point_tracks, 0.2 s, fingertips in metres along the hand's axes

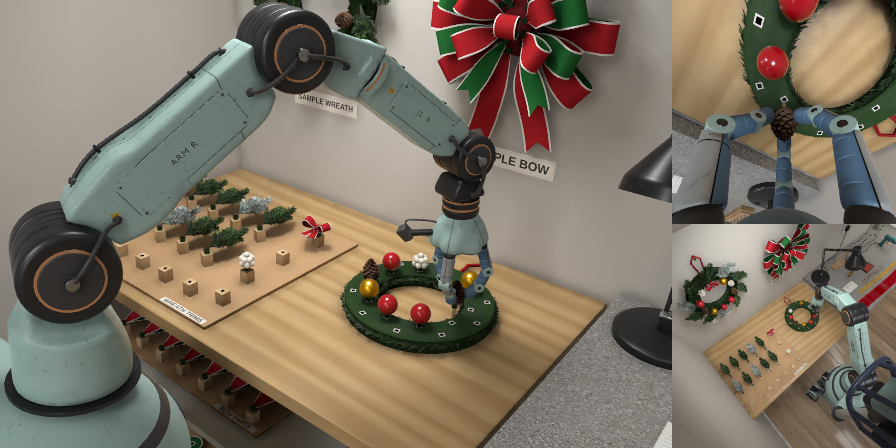R 206 115 1150, 3 90 44, 51 -39 77, 25, tips 0 -21 146, 18 11 146, -18 10 145. Base. Camera 690, 3 -90 -43
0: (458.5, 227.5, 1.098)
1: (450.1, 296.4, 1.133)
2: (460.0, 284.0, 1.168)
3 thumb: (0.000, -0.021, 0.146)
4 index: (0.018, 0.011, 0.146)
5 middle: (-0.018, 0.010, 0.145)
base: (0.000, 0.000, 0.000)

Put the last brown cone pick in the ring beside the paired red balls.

0: (457.5, 232.0, 1.101)
1: (450.4, 298.2, 1.143)
2: (457.0, 289.9, 1.166)
3 thumb: (0.000, -0.002, 0.136)
4 index: (-0.006, -0.005, 0.131)
5 middle: (0.006, -0.002, 0.131)
